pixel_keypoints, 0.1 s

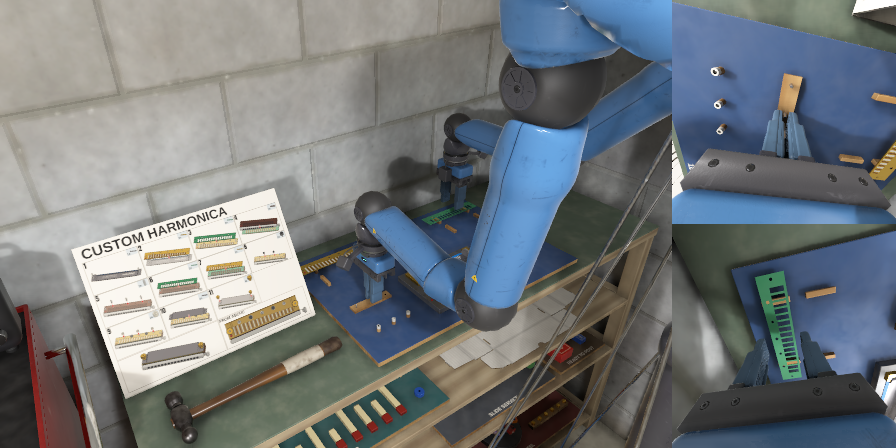R 337 -67 1447, 5 86 51, 52 41 -75, 46. L 86 161 1141, 5 86 51, -53 -41 74, 8. Base. Camera 757, -5 -86 -51

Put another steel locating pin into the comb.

R617407500 L536538499534600497539607501 B500500500
